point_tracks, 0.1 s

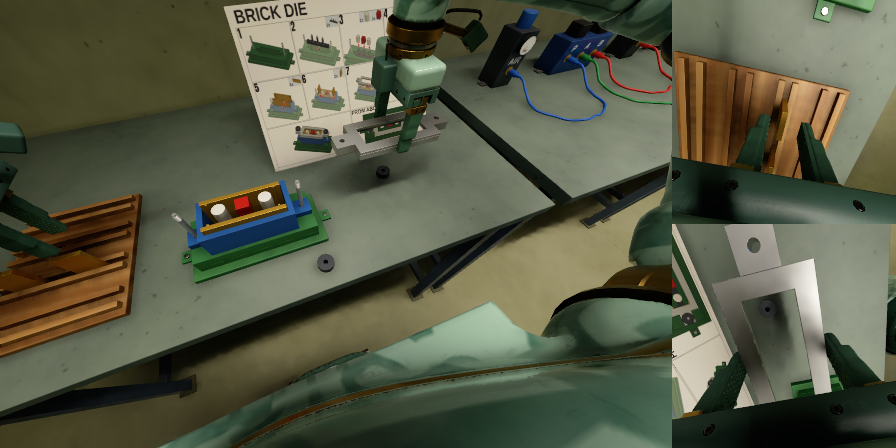R 99 -169 403, 0 53 85, 35 79 -50, 80. L -410 20 320, 1 53 85, 34 79 -50, 30. Base. Camera 398, 0 -53 -85
0: (408.7, 49.1, 0.302)
1: (377.8, 113.3, 0.428)
2: (404.1, 146.0, 0.378)
10: (-88.6, 177.6, 0.219)
11: (41.0, 252.2, 0.308)
12: (51.6, 222.9, 0.333)
base: (0.000, 0.000, 0.000)

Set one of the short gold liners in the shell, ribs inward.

0: (409.4, 47.0, 0.299)
1: (379.3, 113.5, 0.424)
2: (403.1, 143.1, 0.379)
10: (-92.5, 179.2, 0.220)
11: (37.7, 253.2, 0.308)
12: (48.6, 223.9, 0.334)
